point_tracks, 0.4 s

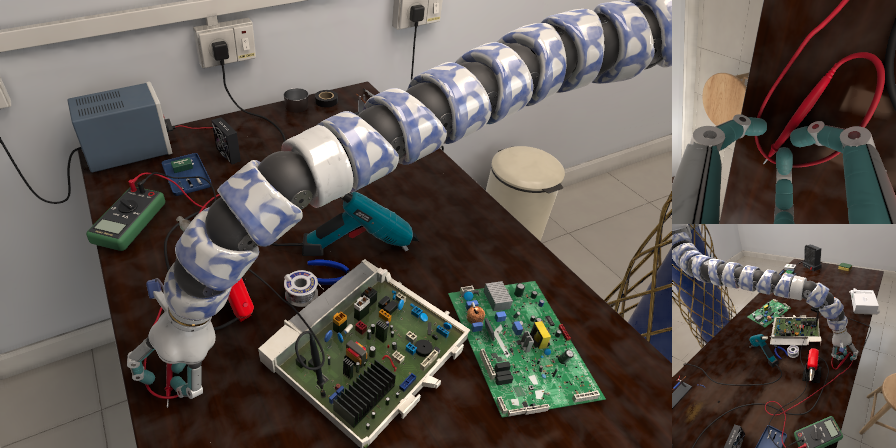R -255 238 830, -35 74 57, 92 14 38, 25, tips 0 -30 143, 14 8 132, -12 7 131. Camera 1492, 0 -74 -67
0: (184.0, 328.1, 0.761)
1: (154.3, 376.8, 0.822)
2: (184.3, 377.7, 0.839)
3: (0.000, -0.030, 0.143)
4: (0.014, 0.008, 0.132)
5: (-0.012, 0.007, 0.131)

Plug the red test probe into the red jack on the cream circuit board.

0: (183.7, 319.9, 0.761)
1: (154.0, 368.9, 0.821)
2: (183.5, 370.1, 0.838)
3: (0.000, -0.029, 0.141)
